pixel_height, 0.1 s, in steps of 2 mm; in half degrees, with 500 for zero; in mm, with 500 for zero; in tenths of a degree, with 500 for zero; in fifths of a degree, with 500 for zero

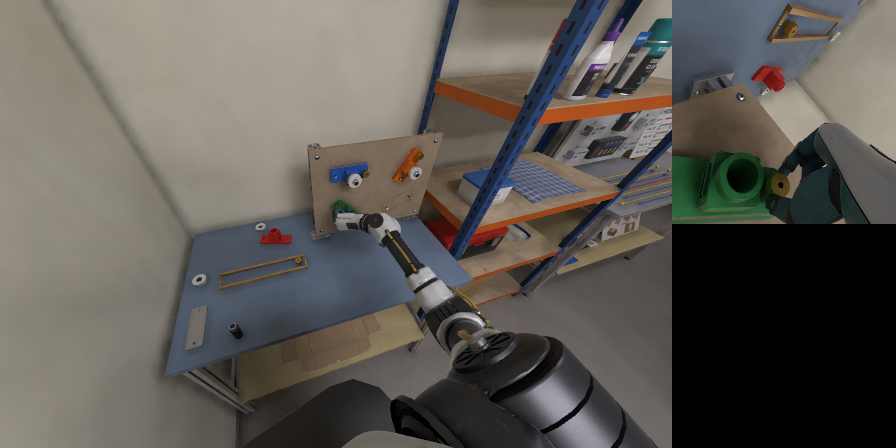R 12 530 667, -30 0 95, -90 33 -28, 9, tips 16 30 124, 16 62 125, 7 45 63, -10 43 56, -22 42 51. Base. Head -30 42. Camera 1544, 0 67 74, 100 0 0

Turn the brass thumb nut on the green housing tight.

R338208507499500502491t501500500i500499500m500500500r500500500l500500500 B500500500
